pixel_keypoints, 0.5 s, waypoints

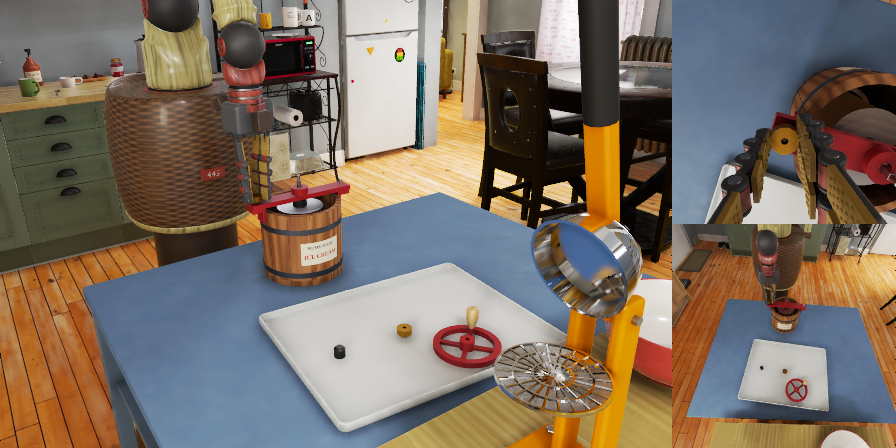R -162 -65 1172, 3 93 38, 65 -31 70, 24. Base. Camera 1435, -3 -92 -38

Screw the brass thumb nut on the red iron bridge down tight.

R413360500410450515426450485
